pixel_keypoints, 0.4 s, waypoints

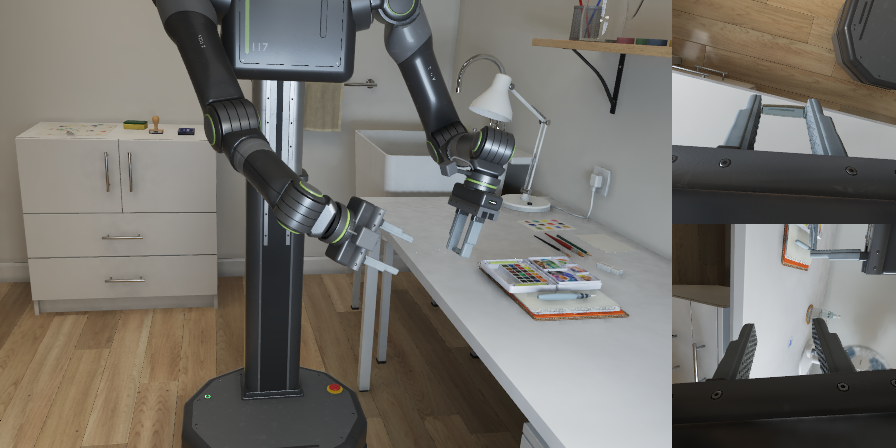R 107 50 1085, 79 37 49, 43 -90 -1, 51. L 244 47 1234, -29 95 15, -34 -25 91, 40. Camera 562, 5 -95 -31

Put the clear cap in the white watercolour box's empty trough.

R507504500 L664452581646526586657538593
